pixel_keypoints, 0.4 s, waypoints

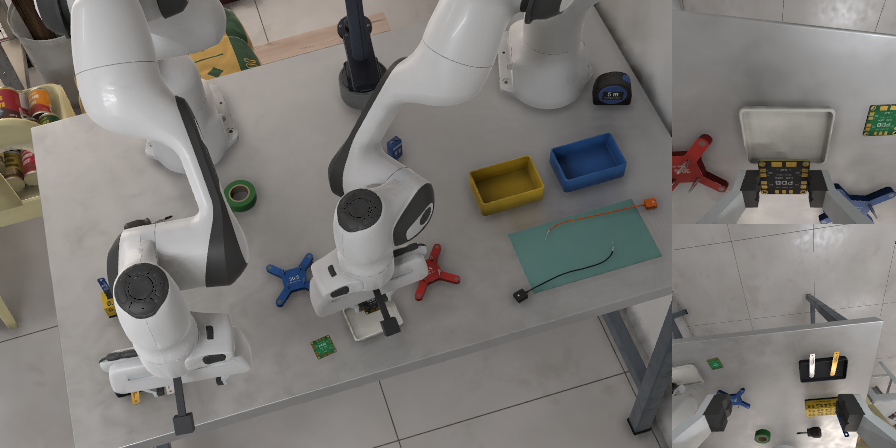R -216 234 1525, 9 54 83, -98 18 0, 80. L 61 130 1774, 9 54 84, -93 35 -12, 35. Camera 2466, -10 -54 -83

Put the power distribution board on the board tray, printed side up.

R335681500 L530564504523623503546609503
